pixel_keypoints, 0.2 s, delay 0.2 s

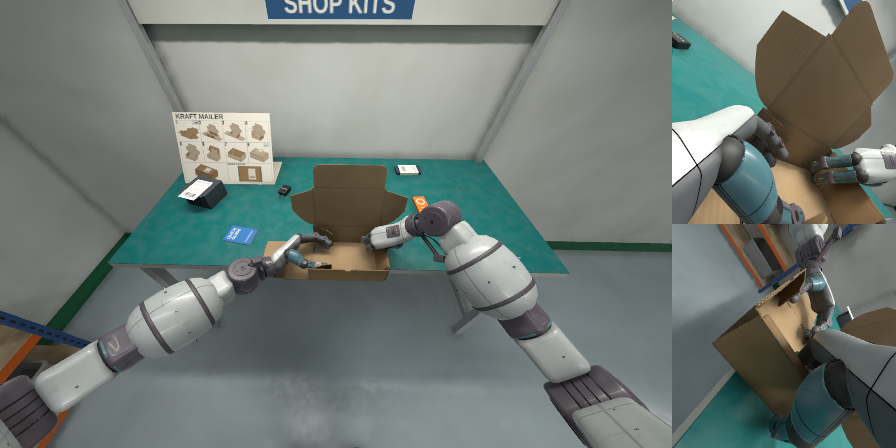R 153 77 776, 1 30 95, -100 4 0, 32, tips 21 32 153, 30 85 155, 6 84 155. L -38 99 736, 97 22 14, -8 75 -66, 65, tips 21 -15 154, 30 -101 154, 6 -101 155. Base. Head 0 48. Camera 1455, 0 -67 -74

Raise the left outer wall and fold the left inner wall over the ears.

R549521506551532504533534505t500500500i501504501m500500500 L440531502474562496478526505t501501500i500500500m500499499 B500500500 E500499
